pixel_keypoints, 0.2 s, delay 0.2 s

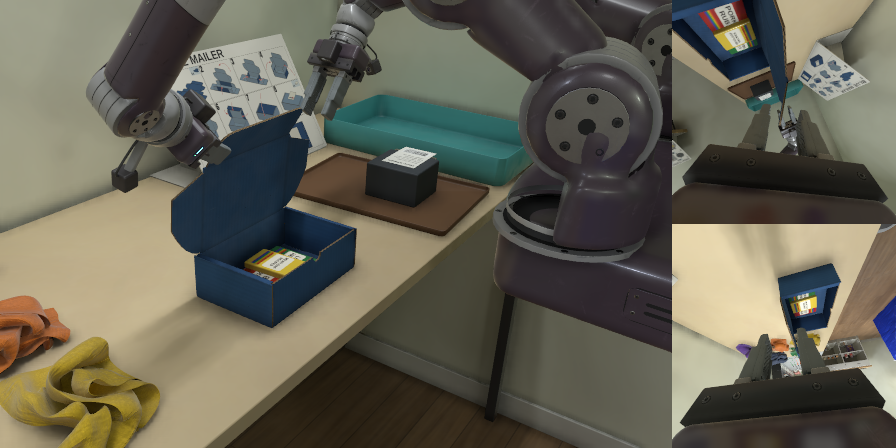R -32 -205 1231, -38 92 -10, 80 28 -53, 37. L -176 -113 951, 21 9 97, -67 -72 21, 38. Base. Camera 586, 4 -90 -43

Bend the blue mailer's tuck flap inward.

R507238500 L342352512365361510389400513 B500500500
